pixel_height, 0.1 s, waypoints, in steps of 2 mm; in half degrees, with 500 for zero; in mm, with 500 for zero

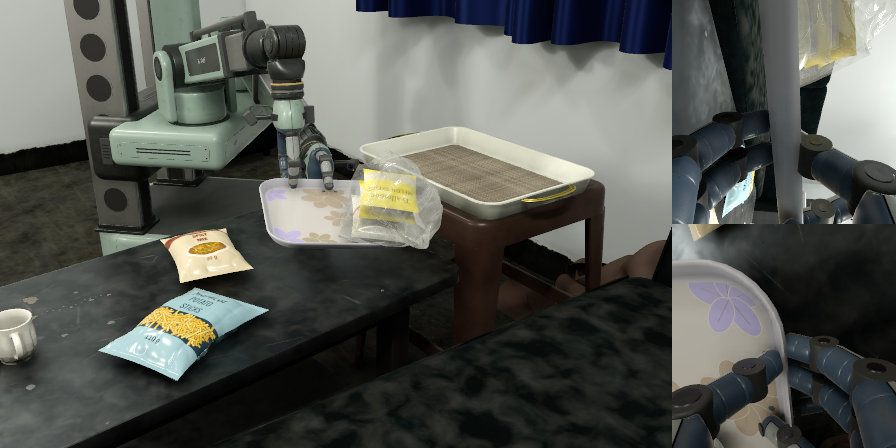R -88 458 1257, 2 99 -15, -17 15 97, 0, tips 0 -8 145, 12 6 146, -12 8 146. L -21 476 1257, 18 4 -98, 2 -100 -4, 1, tips 0 5 144, 12 -14 145, -12 -12 145. Camera 1020, -1 40 92, 100 2 0

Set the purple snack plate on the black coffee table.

R291202257500491499500t500520489i500485493m500484492 L328209249501501499501t500479487i500519493m500515494
